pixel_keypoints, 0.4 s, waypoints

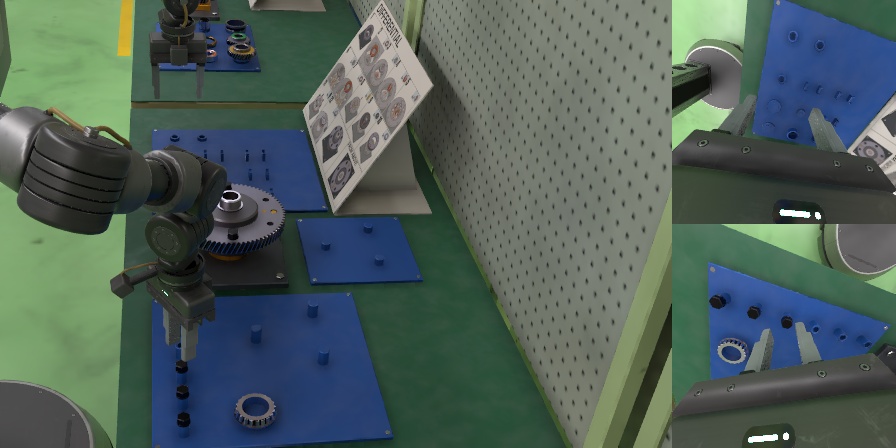R -230 178 1344, -9 83 55, -65 -47 60, 32. L -324 -272 1860, -9 83 55, 97 -4 22, 75. Base. Camera 987, 9 -83 -55

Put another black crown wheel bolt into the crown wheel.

R346610520355718520337689519 L342220500
